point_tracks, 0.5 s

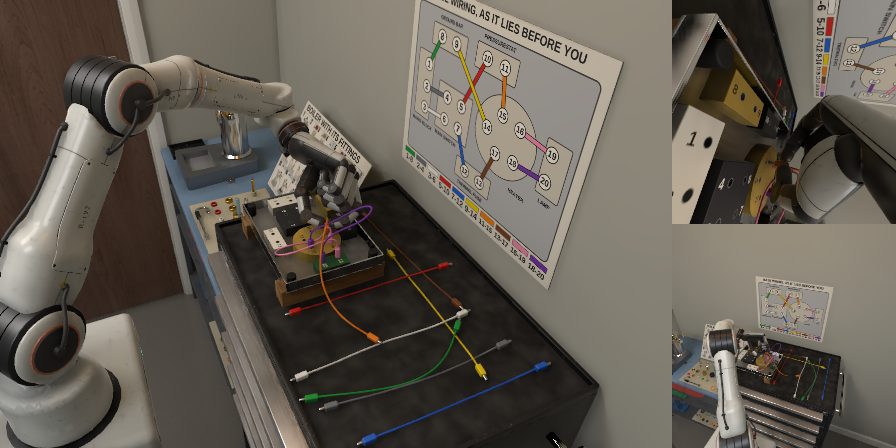R -19 10 1070, -8 96 -27, 99 6 -8, 0, tips 23 54 154, 26 80 156, 9 64 90, -15 60 80, -31 59 73. Base. Camera 740, 0 -80 -60
0: (330.7, 171.6, 1.103)
1: (320.6, 227.9, 1.071)
2: (330.7, 228.5, 1.069)
3: (0.023, 0.054, 0.154)
4: (0.026, 0.080, 0.156)
5: (0.009, 0.064, 0.090)
6: (-0.015, 0.060, 0.080)
7: (-0.031, 0.059, 0.073)
base: (0.000, 0.000, 0.000)

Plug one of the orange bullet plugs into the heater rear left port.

0: (330.5, 172.3, 1.109)
1: (320.3, 228.3, 1.077)
2: (330.4, 228.9, 1.075)
3: (0.026, 0.064, 0.149)
4: (0.028, 0.070, 0.150)
6: (-0.015, 0.061, 0.079)
